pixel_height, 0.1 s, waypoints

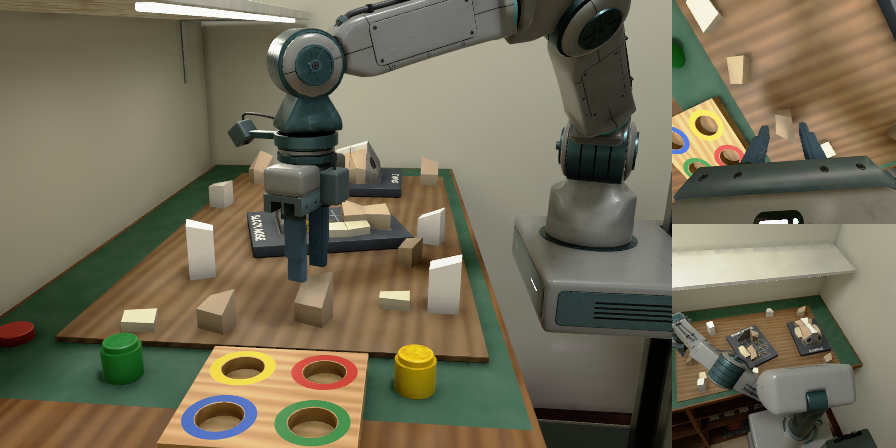R -33 255 664, 0 100 0, 42 0 91, 42. Base. Camera 334, 0 30 95, 100 0 0

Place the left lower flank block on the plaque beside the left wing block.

R308285051500500500500 B500500500
